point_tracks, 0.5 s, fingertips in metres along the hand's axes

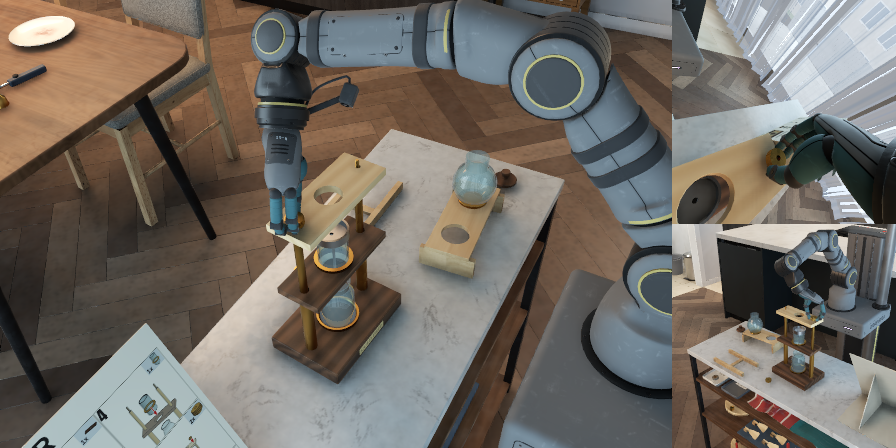R -54 -8 798, 6 72 69, -16 69 -71, 19, tips 12 23 104, 17 55 105, 3 54 104. Base. Camera 843, -5 -72 -69
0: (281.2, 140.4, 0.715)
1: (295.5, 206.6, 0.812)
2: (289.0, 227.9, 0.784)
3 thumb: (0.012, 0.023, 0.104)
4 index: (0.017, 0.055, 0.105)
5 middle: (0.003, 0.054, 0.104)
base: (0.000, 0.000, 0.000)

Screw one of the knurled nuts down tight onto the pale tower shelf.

0: (282.3, 139.1, 0.714)
1: (301.9, 214.7, 0.798)
2: (284.0, 217.9, 0.796)
3 thumb: (0.015, 0.033, 0.102)
4 index: (0.018, 0.049, 0.104)
5 middle: (0.003, 0.053, 0.104)
